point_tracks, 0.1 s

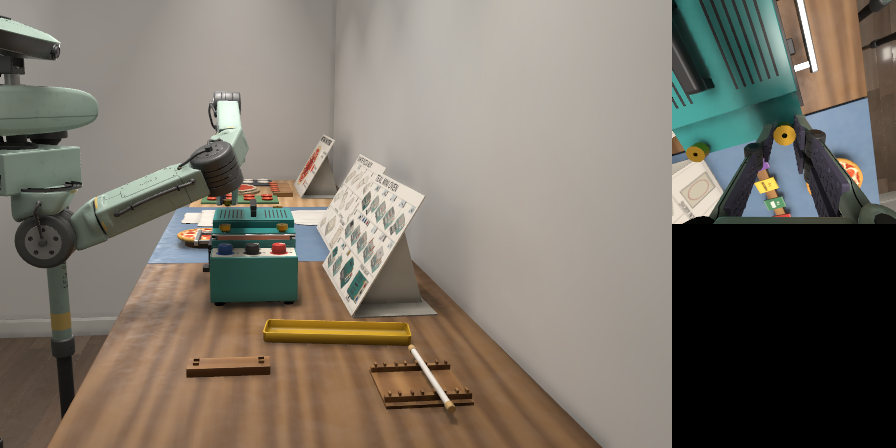R -289 -69 1730, -2 98 20, -99 -6 16, 24. Base. Camera 473, 2 -98 -20
0: (226.4, 152.1, 1.706)
1: (234.9, 197.5, 1.726)
2: (219.0, 196.6, 1.733)
base: (0.000, 0.000, 0.000)

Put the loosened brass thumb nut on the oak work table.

0: (218.7, 147.0, 1.698)
1: (225.5, 192.8, 1.714)
2: (213.2, 191.5, 1.730)
